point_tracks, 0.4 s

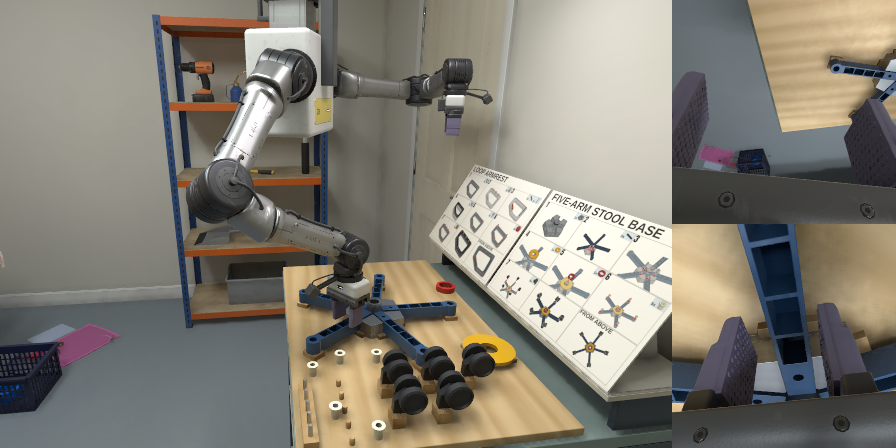R 28 225 1011, -1 96 29, -71 -21 67, 44. L 362 -293 1299, -1 96 29, -20 28 -94, 94. Base. Camera 1406, 1 -96 -29
0: (347.5, 269.7, 0.976)
1: (356.1, 320.3, 0.989)
2: (337.1, 310.8, 1.032)
10: (454.4, 88.7, 1.264)
11: (452.0, 130.4, 1.245)
12: (449.8, 127.8, 1.352)
base: (0.000, 0.000, 0.000)

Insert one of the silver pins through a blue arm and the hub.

0: (333.7, 273.9, 0.896)
1: (344.3, 328.3, 0.911)
2: (322.4, 318.7, 0.950)
10: (454.4, 88.7, 1.263)
11: (452.0, 130.4, 1.245)
12: (449.8, 127.8, 1.352)
